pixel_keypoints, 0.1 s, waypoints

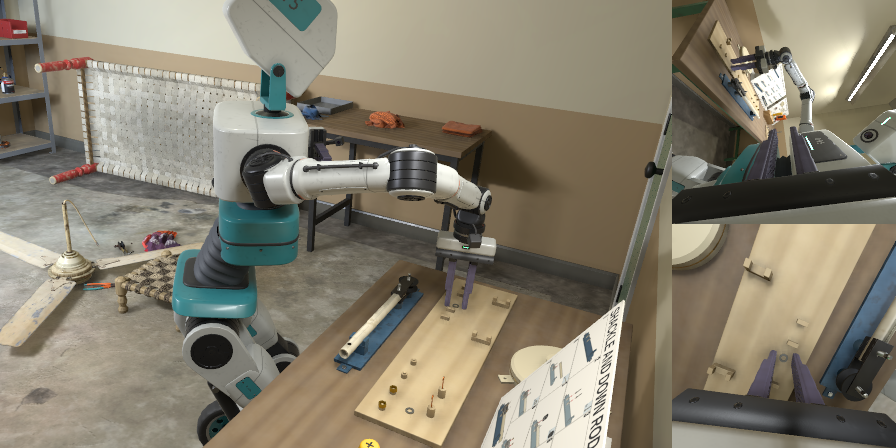R 284 183 1374, -7 92 38, -97 -15 18, 28. L -27 -165 1599, 22 39 -89, 6 -92 -39, 24. Base. Camera 701, 6 -92 -38

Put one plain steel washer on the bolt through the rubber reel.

R626547500628617501610612500 L481392500490398500489421500 B500500500
